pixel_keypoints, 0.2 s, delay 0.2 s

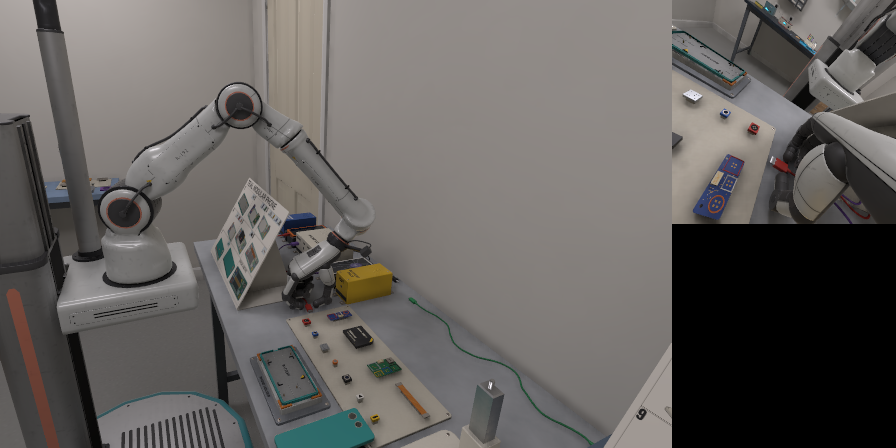R -78 235 1100, -6 94 33, -95 4 -30, 10, tips 24 44 154, 25 89 156, 9 61 105, -14 57 94, -30 56 84. Base. Camera 590, 4 -94 -33

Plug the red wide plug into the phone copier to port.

R473568501475625500467626502t500505501i500496501m500500500l500500500 B500500500
